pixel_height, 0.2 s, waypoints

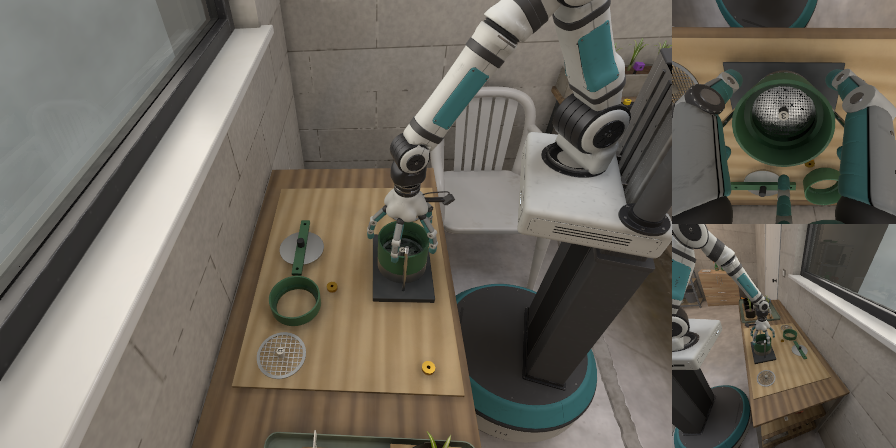R 125 756 712, 0 100 0, -84 0 -54, 149, tips 0 -83 147, 79 -26 146, 48 67 146, -49 67 146, -79 -26 147. Base. Camera 903, -5 70 71, 100 6 0

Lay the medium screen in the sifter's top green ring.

R403231156500500500501i500500500m500501500r500500500l499500500
